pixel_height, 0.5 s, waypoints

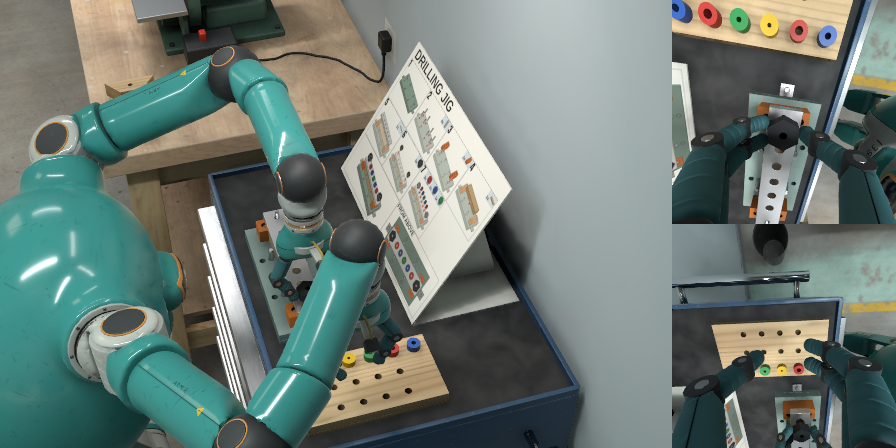R 13 1181 963, 0 100 1, -96 1 -28, 43, tips 0 -31 146, 12 30 147, -12 30 147. L -67 1221 1145, 0 100 0, -93 0 -38, 31, tips 0 24 146, 12 -24 146, -12 -24 146. Base. Camera 1313, -1 69 73, 100 2 0

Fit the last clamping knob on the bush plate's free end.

R358359132t500500500i500500500m500500500 L306288091500500500511t500506500i500495500m500495500 B500500500
